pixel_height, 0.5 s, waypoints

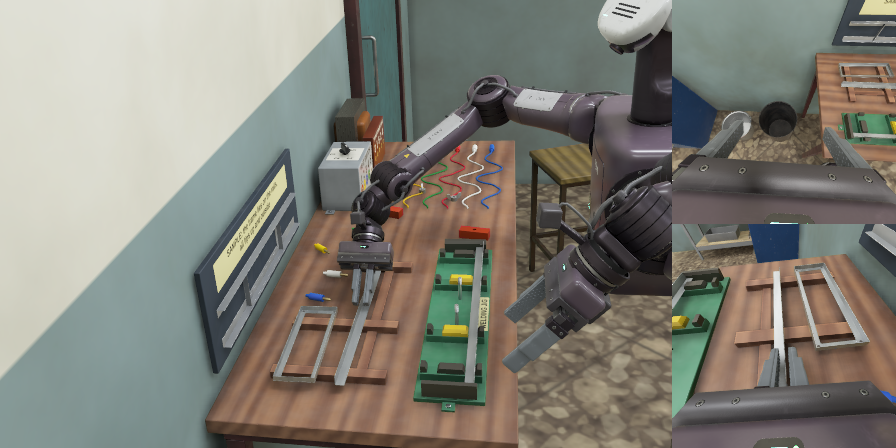R -20 817 1326, -17 61 -78, -98 0 21, 12. L 176 552 784, -67 73 9, 22 8 97, 110. Base. Camera 854, -4 44 90, 100 9 0

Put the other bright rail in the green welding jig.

R360298037500500500488 L515334302500500500500 B500500500
